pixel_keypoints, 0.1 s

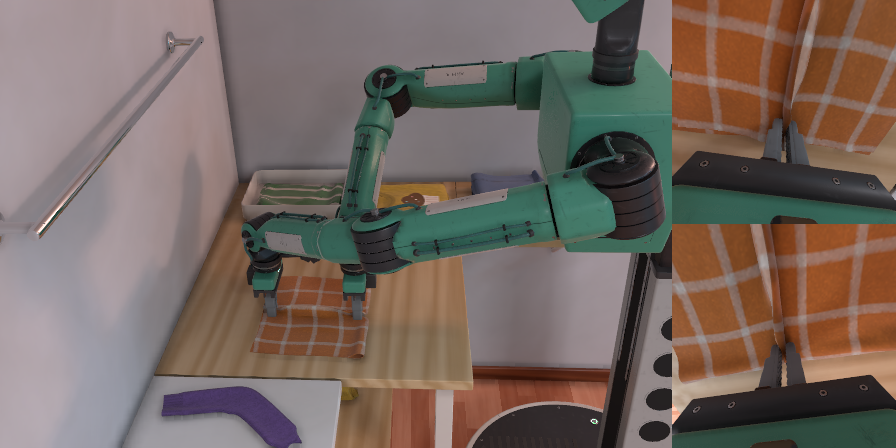R 49 199 1637, 6 86 51, 10 -52 85, 7. L -146 195 1663, 5 86 51, -11 52 -85, 7. Base. Camera 1807, -6 -86 -51

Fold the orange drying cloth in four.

R518566501520638500521624503 L431564501435636499438622503 B500500500
